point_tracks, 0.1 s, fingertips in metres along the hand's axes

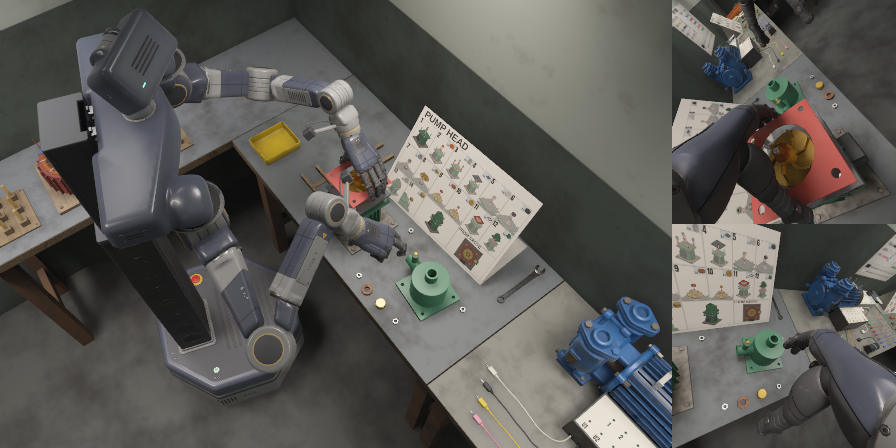R 94 52 1379, 0 39 92, 99 13 -6, 96, tips 15 -12 123, 24 105 124, 6 106 125, -10 40 66, -21 39 59. L 59 -118 1538, 4 52 85, -58 -68 44, 96, tips 16 24 116, 21 -117 118, 5 -116 120, -12 -117 115, -28 -108 100. Base. Camera 1466, -3 -52 -86
0: (378.0, 225.4, 1.268)
1: (350.4, 241.7, 1.382)
2: (398.7, 248.3, 1.375)
3 thumb: (0.015, -0.012, 0.123)
4 index: (0.024, 0.105, 0.124)
5 middle: (0.006, 0.106, 0.125)
6 ring: (-0.010, 0.040, 0.066)
7 little: (-0.021, 0.039, 0.059)
10: (357.2, 150.4, 1.436)
11: (344.5, 164.8, 1.564)
12: (370.5, 193.1, 1.512)
13 thumb: (0.016, 0.024, 0.116)
14 index: (0.021, -0.117, 0.118)
15 middle: (0.005, -0.116, 0.120)
16 ring: (-0.012, -0.117, 0.115)
17 little: (-0.028, -0.108, 0.100)
base: (0.000, 0.000, 0.000)

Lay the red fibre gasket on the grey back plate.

0: (378.0, 225.3, 1.268)
1: (350.4, 241.7, 1.382)
2: (398.7, 248.2, 1.375)
4 index: (0.024, 0.106, 0.124)
7 little: (-0.021, 0.040, 0.059)
10: (357.2, 150.3, 1.436)
11: (344.6, 164.7, 1.564)
12: (370.6, 193.0, 1.512)
13 thumb: (0.014, 0.023, 0.116)
14 index: (0.021, -0.111, 0.120)
15 middle: (0.005, -0.113, 0.121)
16 ring: (-0.012, -0.115, 0.116)
